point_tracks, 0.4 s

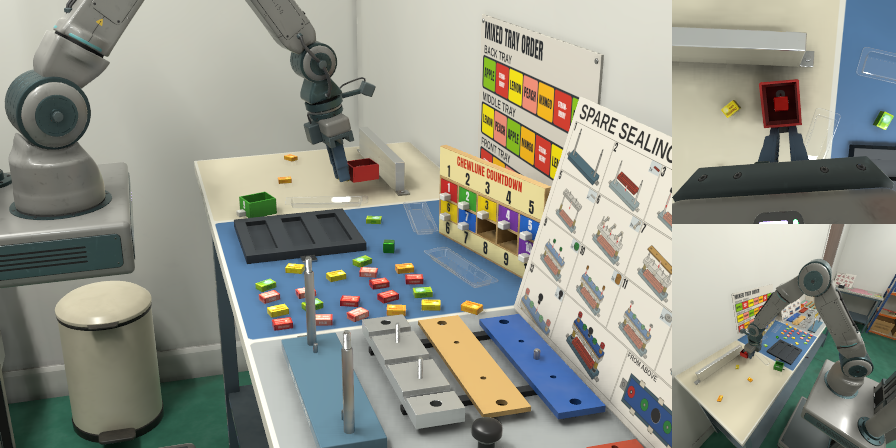R 10 -97 1698, 23 88 41, 35 32 -88, 13. Base. Camera 558, -3 -93 -36
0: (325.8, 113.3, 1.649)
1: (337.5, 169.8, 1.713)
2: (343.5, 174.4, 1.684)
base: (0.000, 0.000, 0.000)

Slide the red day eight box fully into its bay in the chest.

0: (324.4, 102.7, 1.572)
1: (337.1, 162.7, 1.633)
2: (342.5, 166.4, 1.610)
